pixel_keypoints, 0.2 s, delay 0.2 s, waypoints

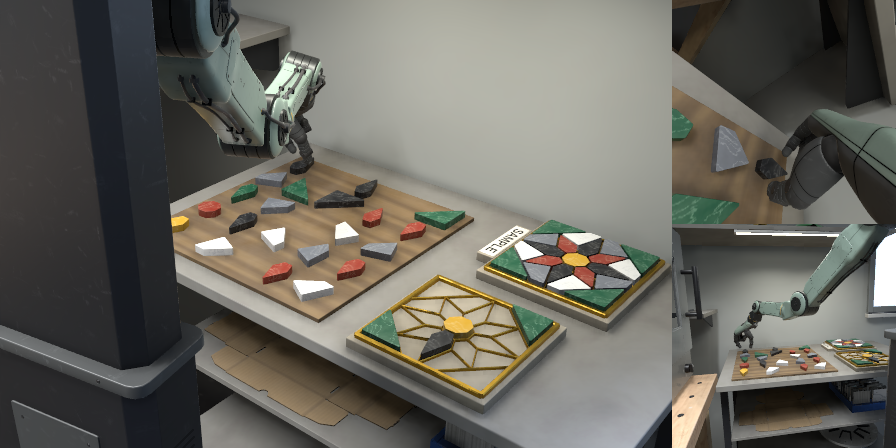R -80 -156 1923, 29 75 59, -52 -40 76, 28, tips 19 23 149, 19 89 150, 8 53 89, -14 48 80. Base. Camera 821, 1 -88 -47

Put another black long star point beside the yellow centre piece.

R444325502469399501456386503t500499500i500499501m500500500r500500500 B500500500
